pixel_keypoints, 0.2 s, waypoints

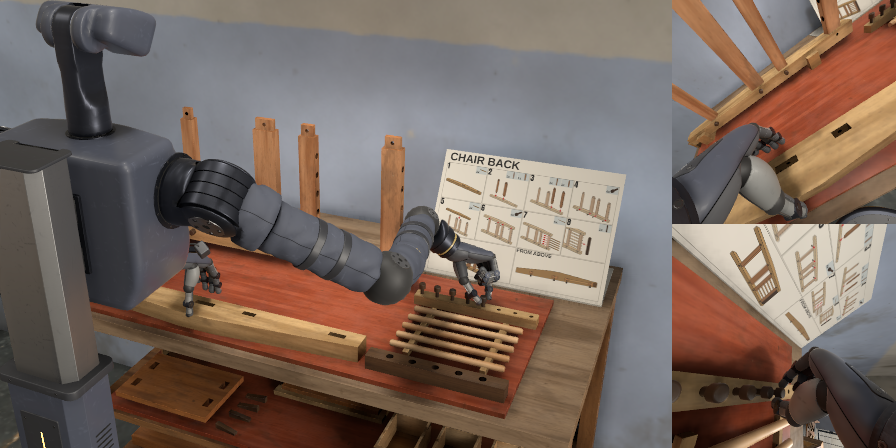R 318 156 1833, 32 95 1, 81 -28 51, 6, tips 15 31 124, 16 61 125, 6 44 74, -10 40 66, -22 40 60. L -286 161 1816, 9 91 40, -42 40 -81, 88, tips 15 4 124, 21 -98 125, 4 -98 125, -13 -99 122, -28 -98 106. Base. Camera 1000, -1 -90 -43

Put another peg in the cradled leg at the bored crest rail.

R627528500641608501648603499t500509498i501492498m500500498r500501499l501500498 L358535500352629499381592501t500501500i500501500m500500500r500500500l500499500 B500500500
